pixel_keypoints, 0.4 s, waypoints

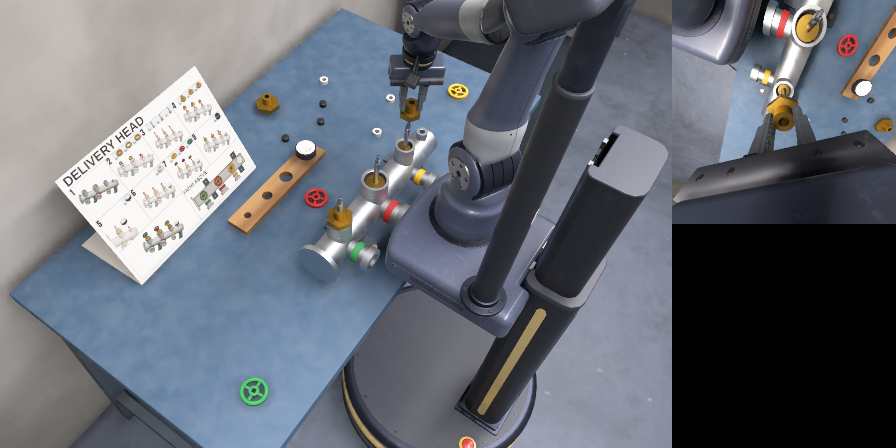R 165 -262 1366, -2 59 81, -100 3 -5, 27. Base. Camera 2026, 2 -58 -81

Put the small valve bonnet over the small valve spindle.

R579259503577323502569323503 B500500500
